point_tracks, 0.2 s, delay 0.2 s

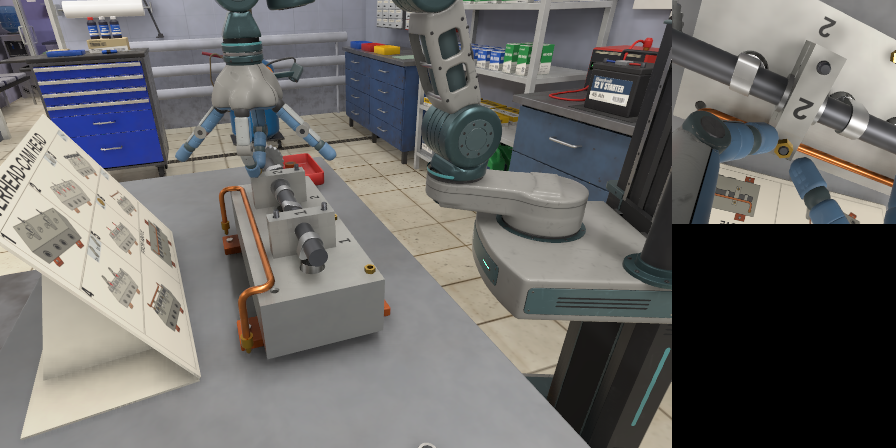R -134 -102 703, 3 89 46, -6 47 -88, 20, tips 0 -19 157, 124 0 138, 0 19 158, -125 0 138. Base. Camera 413, -3 -88 -47
0: (246.3, 88.4, 0.647)
1: (257.9, 158.3, 0.721)
2: (252.6, 166.2, 0.685)
3: (0.000, -0.019, 0.157)
4: (0.124, 0.000, 0.138)
5: (0.000, 0.019, 0.158)
6: (-0.125, 0.000, 0.138)
base: (0.000, 0.000, 0.000)

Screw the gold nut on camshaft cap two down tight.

0: (246.3, 89.7, 0.648)
1: (247.4, 161.2, 0.714)
2: (263.1, 165.4, 0.694)
3: (0.000, -0.017, 0.157)
5: (0.000, 0.017, 0.158)
